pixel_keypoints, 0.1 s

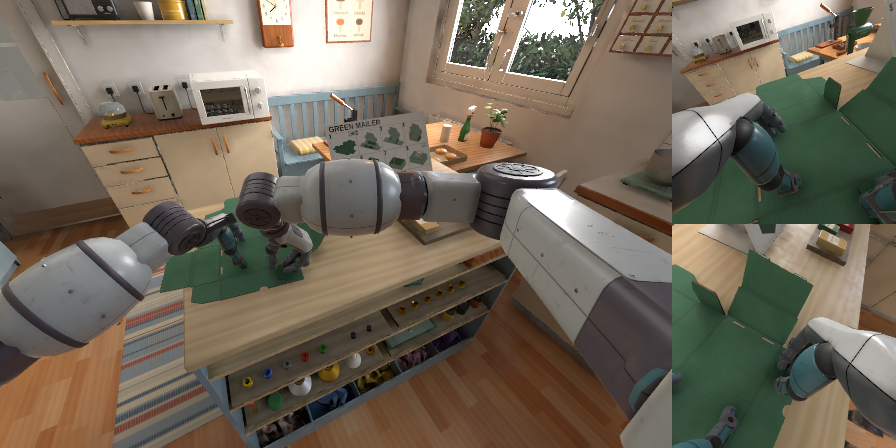R -147 107 703, -43 70 57, 84 8 54, 15, tips 22 41 153, 30 76 155, 6 75 154. L -275 74 761, 28 66 70, 34 61 -71, 83, tips 21 -6 153, 30 -109 155, 6 -110 154. Base. Head -19 38. Camera 549, 0 -79 -61

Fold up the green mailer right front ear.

R460515509436560505451561511t500499499i500499499m499504502 L381502511407559516403526506t500500500i500500500m500501501 E500500
